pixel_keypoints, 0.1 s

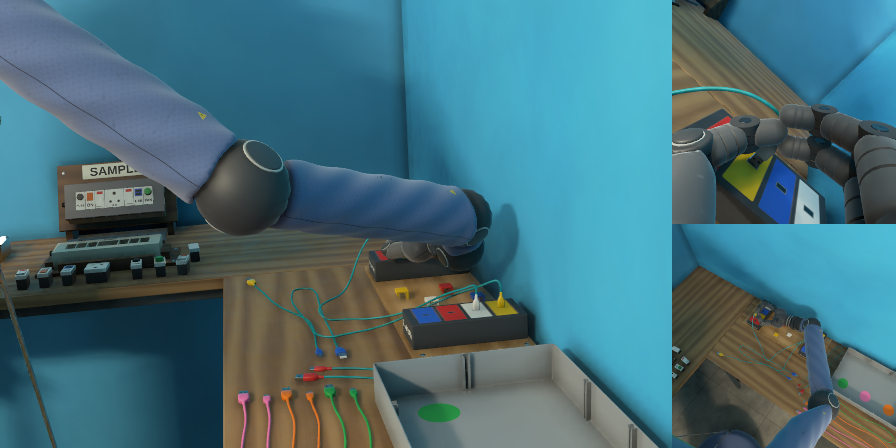R 129 4 1743, -28 -13 95, 71 -70 11, 0, tips 0 -8 159, 15 5 161, -15 5 160. Base. Camera 537, -6 -97 -24

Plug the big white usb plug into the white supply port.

R590518501561511500571497501t500504497i500496498m500498499 B500500500
